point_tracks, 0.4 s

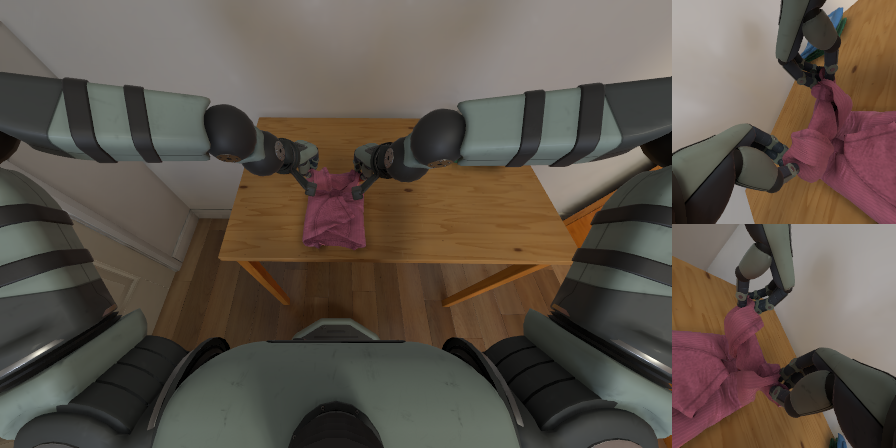R 66 -119 548, 2 35 94, -39 -86 33, 0, tips 15 37 102, 18 51 105, 3 48 104, -11 46 102. L -66 -126 553, -1 35 94, -44 84 -32, 1, tips 14 -36 103, 17 -51 105, 4 -48 105, -11 -43 102. Base. Head 0 60. Camera 564, 0 -50 -87
0: (368.2, 140.3, 0.435)
1: (363.9, 177.7, 0.544)
2: (360.4, 171.2, 0.551)
3: (0.015, 0.037, 0.102)
4: (0.018, 0.051, 0.105)
5: (0.003, 0.048, 0.104)
6: (-0.011, 0.046, 0.102)
10: (302.0, 137.2, 0.440)
11: (306.2, 175.2, 0.549)
12: (310.4, 168.6, 0.556)
13: (0.014, -0.036, 0.103)
14: (0.017, -0.051, 0.105)
15: (0.004, -0.048, 0.105)
16: (-0.011, -0.043, 0.102)
base: (0.000, 0.000, 0.000)
head: (0.001, 1.050)

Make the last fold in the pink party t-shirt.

0: (367.8, 139.5, 0.442)
1: (363.7, 176.7, 0.551)
2: (360.3, 170.3, 0.557)
3: (0.015, 0.048, 0.097)
4: (0.017, 0.040, 0.101)
5: (0.003, 0.046, 0.103)
10: (302.6, 136.1, 0.447)
11: (306.7, 173.9, 0.556)
12: (310.6, 167.8, 0.563)
13: (0.014, -0.049, 0.097)
14: (0.017, -0.039, 0.101)
15: (0.004, -0.042, 0.102)
base: (-0.014, 0.001, 0.000)
head: (0.001, 1.049)
